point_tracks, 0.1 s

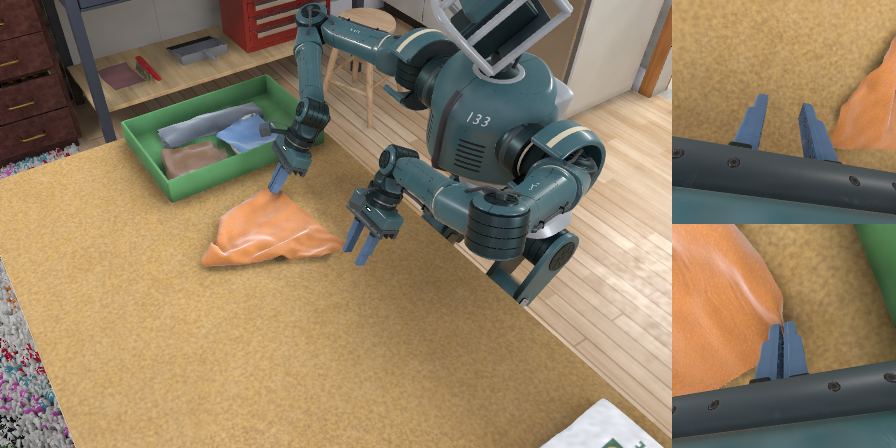R -148 -90 1509, -46 76 45, -41 -64 66, 3. L 38 58 1259, -38 82 42, -55 -57 61, 34. Base. Camera 999, 1 -73 -69
0: (294.9, 144.6, 1.455)
1: (275.0, 188.5, 1.502)
2: (271.7, 182.8, 1.517)
10: (379.0, 201.9, 1.208)
11: (346.7, 243.9, 1.276)
12: (361.9, 260.1, 1.243)
base: (0.000, 0.000, 0.000)

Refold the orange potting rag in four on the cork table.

0: (294.8, 144.6, 1.455)
1: (275.1, 188.7, 1.501)
2: (271.6, 182.6, 1.517)
10: (374.0, 194.9, 1.240)
11: (342.0, 236.4, 1.306)
12: (356.9, 252.0, 1.273)
